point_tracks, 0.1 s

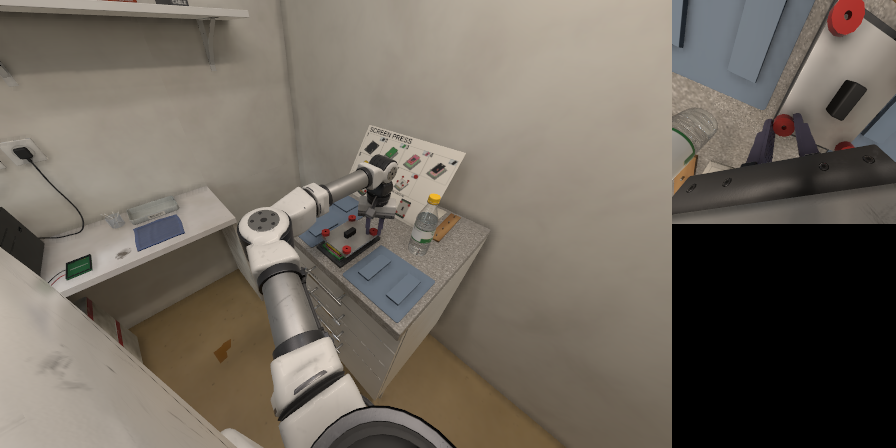R 125 23 750, 0 77 64, -99 -10 12, 27. Base. Camera 557, 0 -77 -64
0: (376.6, 199.9, 0.673)
1: (379.4, 230.5, 0.747)
2: (365.4, 229.1, 0.753)
base: (0.000, 0.000, 0.000)

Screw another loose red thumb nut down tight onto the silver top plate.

0: (376.7, 199.8, 0.673)
1: (381.1, 232.8, 0.738)
2: (364.0, 226.4, 0.763)
